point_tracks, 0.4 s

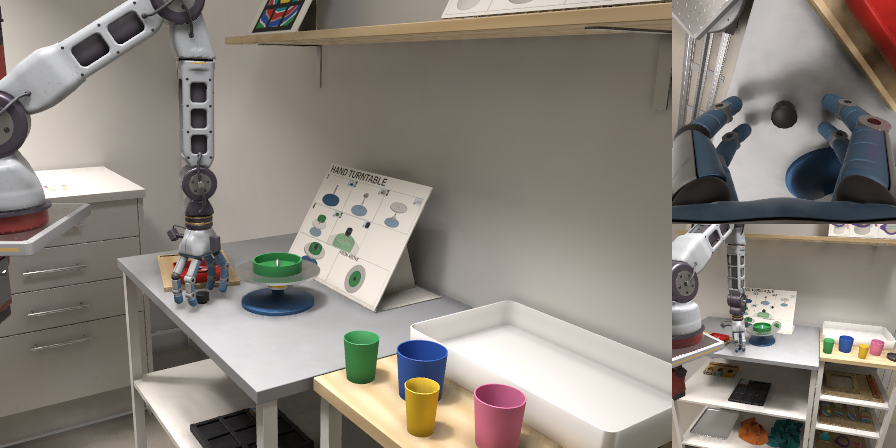R -302 152 1470, -1 97 23, 48 -20 85, 88, tips 18 -54 146, 18 50 147, -18 50 146, -18 -50 147. Base. Camera 523, 1 -97 -24
0: (198.8, 239.1, 1.441)
1: (184.6, 297.8, 1.423)
2: (216.1, 283.9, 1.516)
3: (0.018, -0.054, 0.146)
4: (0.018, 0.050, 0.147)
5: (-0.018, 0.050, 0.146)
6: (-0.018, -0.050, 0.147)
base: (0.000, 0.000, 0.000)

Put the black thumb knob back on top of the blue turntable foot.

0: (198.9, 241.5, 1.443)
1: (189.2, 298.2, 1.437)
2: (212.2, 288.0, 1.504)
3: (0.018, -0.041, 0.146)
4: (0.018, 0.032, 0.147)
5: (-0.018, 0.032, 0.146)
6: (-0.018, -0.032, 0.147)
